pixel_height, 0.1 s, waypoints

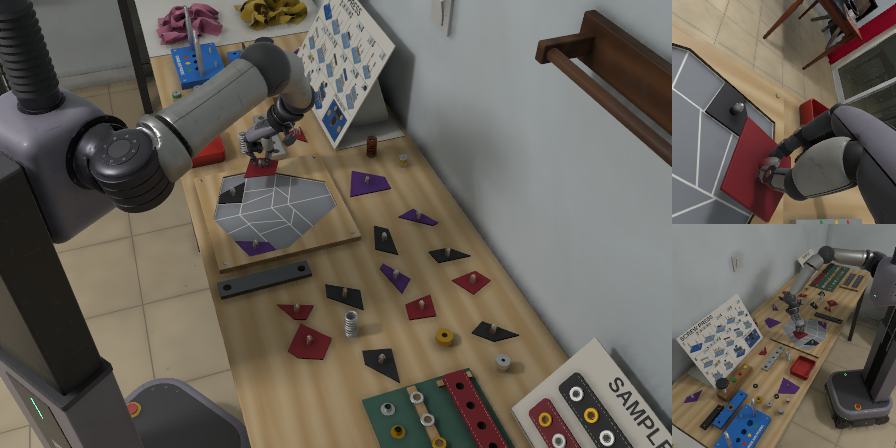R -183 933 1212, 0 100 0, -98 0 21, 2, tips 13 29 105, 13 50 106, 6 37 59, -9 35 52. Base. Camera 1002, -1 68 73, 100 1 0

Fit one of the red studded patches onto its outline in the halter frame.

R259160070500501500499t501505498i501494498m500500500r500500500 B503466540
